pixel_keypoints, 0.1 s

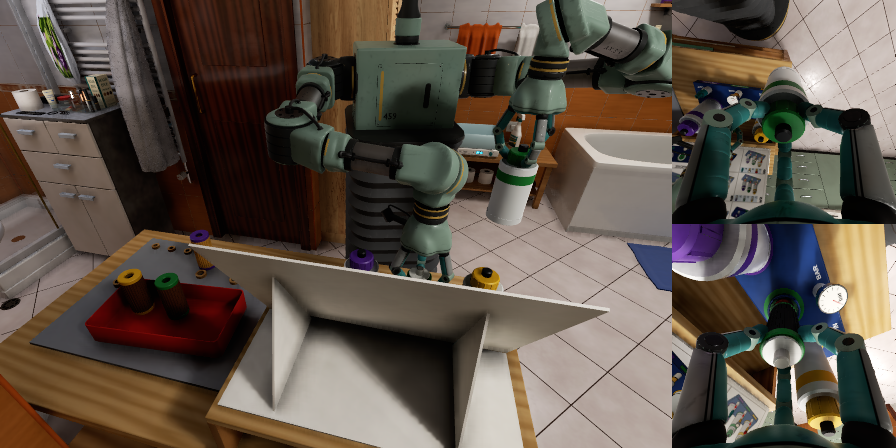R 167 111 684, 1 83 55, 96 -16 22, 37, tips 0 -28 145, 22 13 145, -22 13 145. L 376 -140 695, 1 83 56, 92 -22 31, 38, tips 0 25 144, 22 -13 145, -26 -14 145. Base. Camera 626, -2 -83 -55

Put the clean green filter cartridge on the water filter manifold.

R588520517571594518590588513t500520491i476484486m523484486 L701304500691393496675399503t498477489i463513475m544520467
